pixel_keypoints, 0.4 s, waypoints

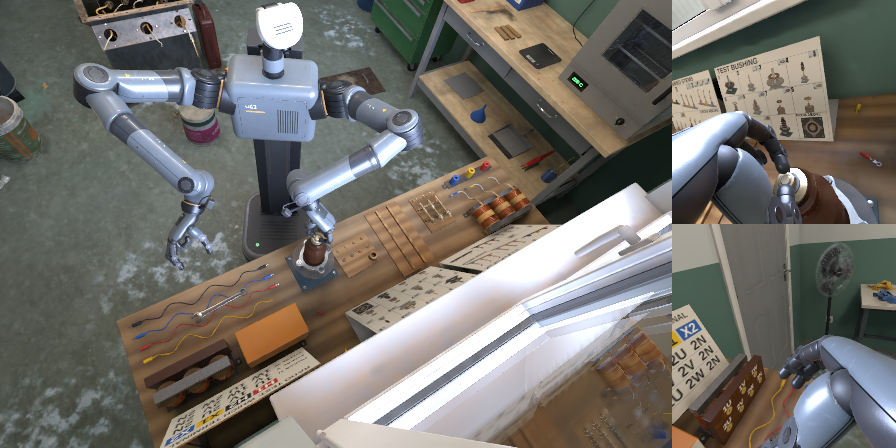R -419 98 1048, 26 85 46, -83 44 -35, 72, tips 17 2 124, 28 91 125, 6 91 124, -13 40 66. L -61 49 1193, -21 60 77, -91 -40 7, 5, tips 19 -31 108, 25 -58 109, 6 -45 63, -14 -42 57. Base. Camera 1344, 12 -46 -88

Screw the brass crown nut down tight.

R340497500374536501341561499t500500500i500500500m500500500r500500500 L488490501479520501482522501t502478488i498521485m500500501r500500499 B500500500
